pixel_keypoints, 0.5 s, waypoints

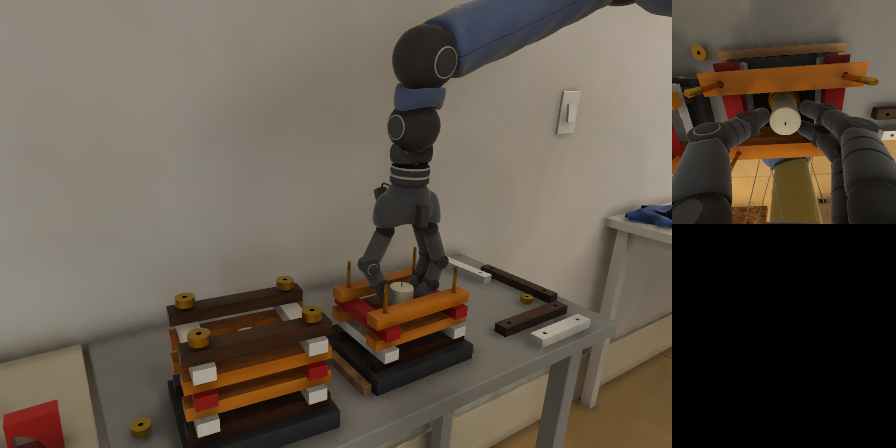R 106 106 776, -3 95 31, 91 -10 40, 37, tips 0 -30 176, 15 30 178, -15 29 178. Base. Camera 456, 2 -95 -31

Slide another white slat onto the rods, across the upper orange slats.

R569480495547589494580581496t500498500i500502500m500502500 B500500500
